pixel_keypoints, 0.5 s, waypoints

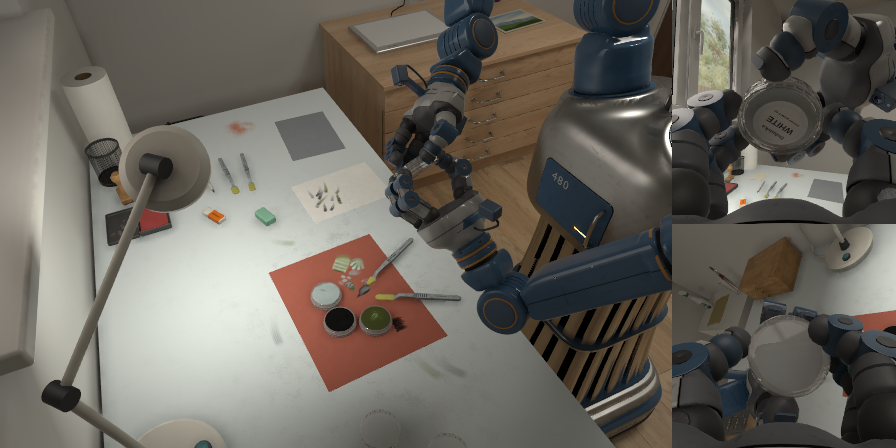R 114 -98 702, -42 86 -31, -41 12 90, 47, tips 0 -35 115, 15 26 115, -15 44 118. L 126 -72 706, -54 -84 6, 80 -48 36, 53, tips 0 37 115, 16 -38 117, -16 -38 117. Camera 1557, -5 -72 -69

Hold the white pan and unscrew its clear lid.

R607301500593387495564406504t500497500i500503500m500503500 L632528500600411496571438504t500490498i499510498m502510499
